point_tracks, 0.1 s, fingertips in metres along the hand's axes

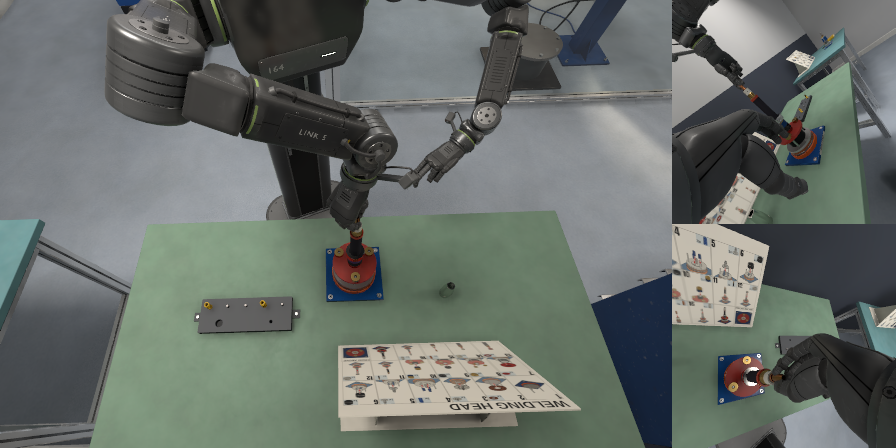R 45 -12 676, 25 20 95, -63 78 0, 0, tips 10 34 104, 21 49 106, 5 43 104, -9 36 47, -18 35 42. L 230 -120 885, -28 63 72, 75 -32 58, 59, tips 13 -4 104, 20 -75 105, 5 -75 105, -8 -34 56, -18 -33 50. Base. Camera 936, -2 -46 -89
0: (343.7, 201.4, 0.562)
1: (360.2, 213.2, 0.676)
2: (353.9, 220.9, 0.676)
3 thumb: (0.010, 0.034, 0.104)
4 index: (0.021, 0.049, 0.106)
5 middle: (0.005, 0.043, 0.104)
6 ring: (-0.009, 0.036, 0.047)
7 little: (-0.018, 0.035, 0.042)
10: (445.5, 141.2, 0.798)
11: (430.6, 174.2, 0.908)
12: (412.7, 181.5, 0.863)
13 thumb: (0.013, -0.004, 0.104)
14 index: (0.020, -0.075, 0.105)
15 middle: (0.005, -0.075, 0.105)
16 ring: (-0.008, -0.034, 0.056)
17 little: (-0.018, -0.033, 0.050)
base: (0.000, 0.000, 0.000)

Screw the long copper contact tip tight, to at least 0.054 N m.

0: (344.4, 202.3, 0.562)
1: (360.2, 213.4, 0.676)
2: (354.1, 221.7, 0.676)
3 thumb: (0.013, 0.031, 0.104)
4 index: (0.020, 0.049, 0.105)
5 middle: (0.006, 0.049, 0.105)
6 ring: (-0.009, 0.035, 0.052)
7 little: (-0.017, 0.034, 0.046)
10: (445.5, 141.2, 0.798)
11: (430.5, 174.2, 0.908)
12: (412.6, 181.5, 0.863)
13 thumb: (0.013, -0.003, 0.104)
15 middle: (0.005, -0.074, 0.105)
